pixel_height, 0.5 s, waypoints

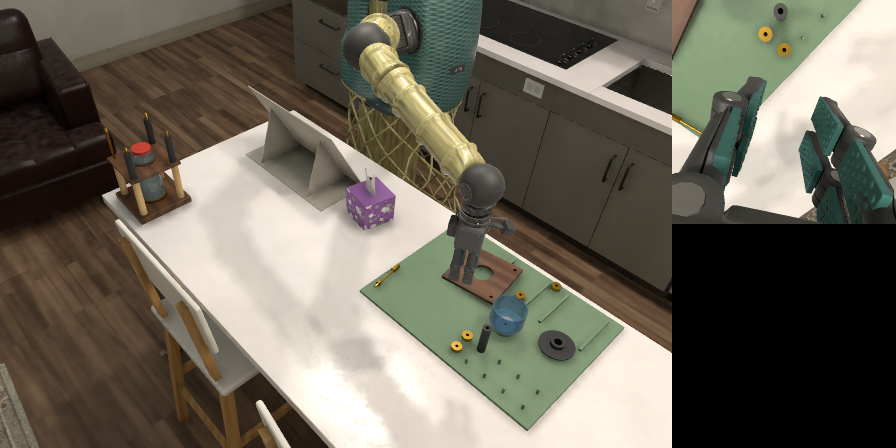R 289 939 886, 0 100 0, -37 0 -93, 40. Base. Camera 1250, 0 67 74, 100 -1 0

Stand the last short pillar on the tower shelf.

R461266312500500500500 B500500553
